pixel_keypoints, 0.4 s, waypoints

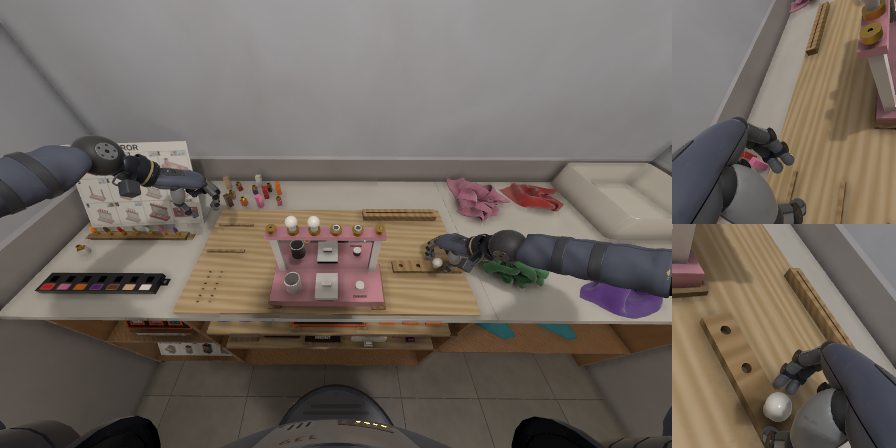R 321 118 703, 0 67 74, -50 -64 58, 42, tips 14 18 124, 24 75 125, 6 75 125, -10 40 66, -21 39 60. L -356 -40 604, 0 66 75, -77 48 -43, 35, tips 16 -22 124, 23 -72 125, 6 -72 125, -10 -40 66, -21 -39 59. Base. Head 0 48. Camera 1456, 0 -67 -74

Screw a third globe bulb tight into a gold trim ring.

R615519500606563506595546494t500506500i500494500m500494500r500500500l500500500 L345421500359482503376471498t500500500i500500500m500501500r500500499l500500500
